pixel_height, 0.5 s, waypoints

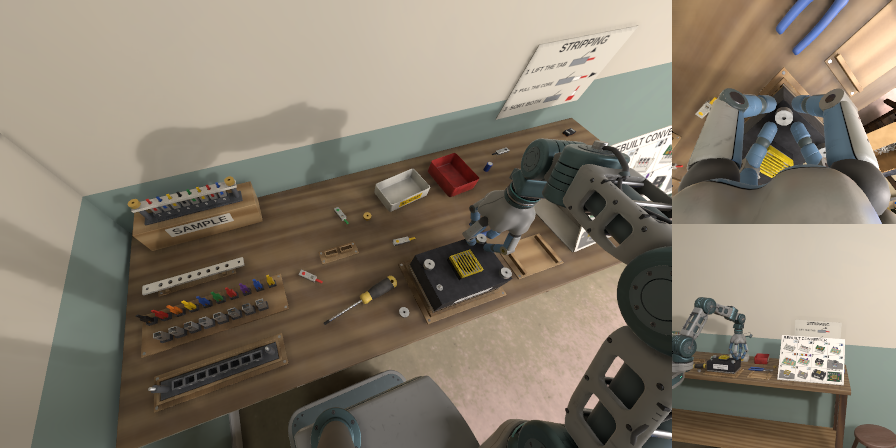R 368 590 331, 0 100 0, 33 0 -94, 36, tips 0 -27 157, 28 0 158, 0 27 157, -28 0 157. Base. Head 70 58. Camera 696, 0 85 53, 100 0 0

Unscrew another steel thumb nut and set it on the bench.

R481236103500504500491t500504500i494500500m500495500r505500500 B500500500 E500500
